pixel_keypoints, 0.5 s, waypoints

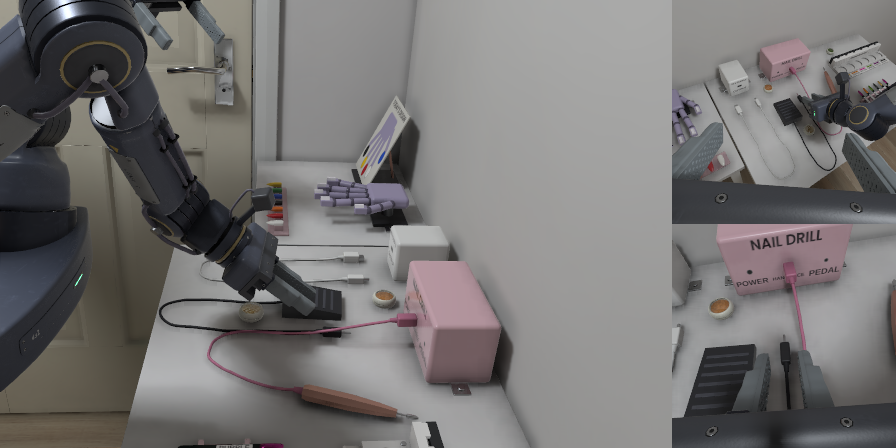R -44 106 918, 75 59 30, 0 45 -89, 25. L -222 -287 994, 63 77 -9, -49 30 -82, 110. Camera 572, 6 -89 -45

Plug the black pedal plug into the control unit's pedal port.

R427580524492638520492663526 L309139500
